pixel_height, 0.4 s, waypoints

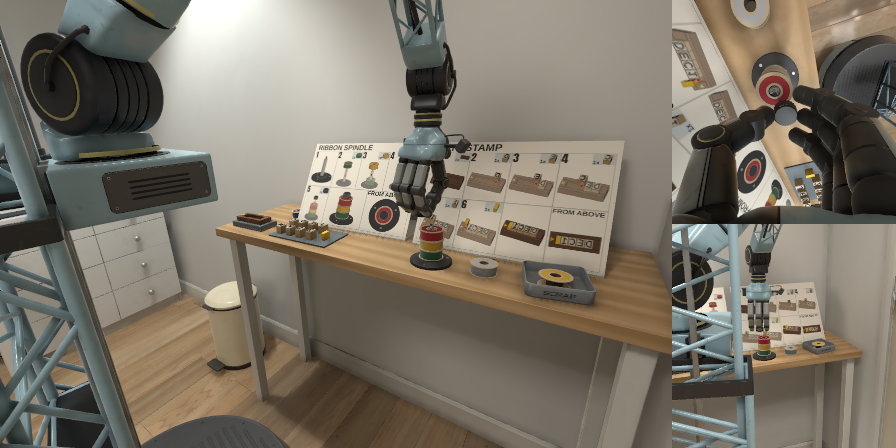R 193 203 737, -4 100 -3, -83 -4 -56, 26, tips 0 -23 175, 30 18 177, 0 26 178, -30 18 177. Base. Camera 347, -2 31 95, 100 6 0

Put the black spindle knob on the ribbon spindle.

R431209132500502500486t500503498i500500500m500492498r500500500 B501500500
